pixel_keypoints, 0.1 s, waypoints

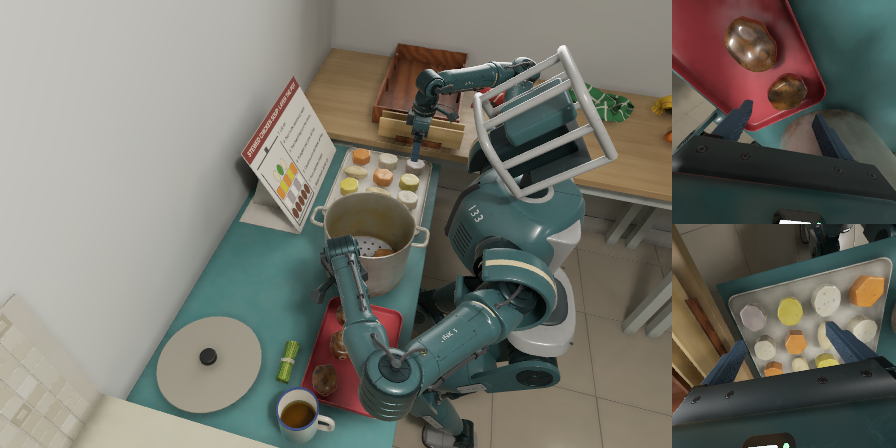R 249 -238 1369, -3 69 73, -26 70 -67, 110. L 37 184 1066, 12 62 78, -49 -64 59, 84. Base. Camera 985, 3 -69 -73

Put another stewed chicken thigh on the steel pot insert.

R587332500 L509579512504594511526643511 B500500500
